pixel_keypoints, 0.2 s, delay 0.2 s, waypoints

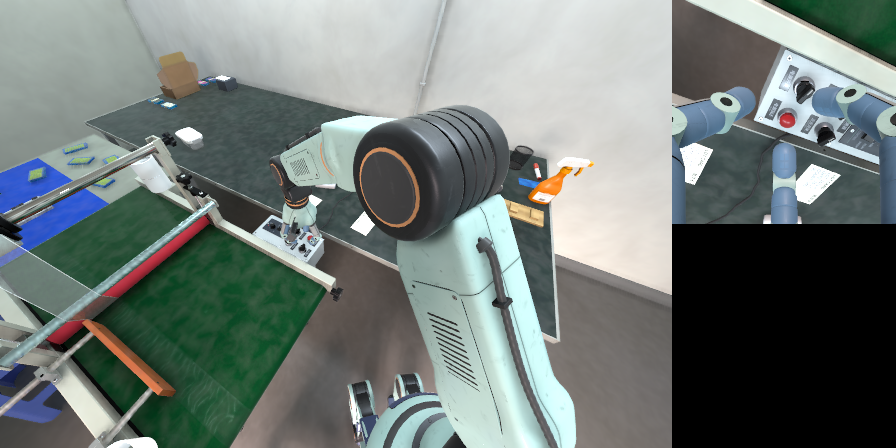R -99 38 688, 0 64 77, -81 -45 37, 44, tips 0 -30 147, 26 15 146, -26 15 146. Base. Head -7 50. Camera 734, 0 -64 -77

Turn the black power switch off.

R462477495475524494459510495t500500500i500500500m500500500 B500500500 E503500
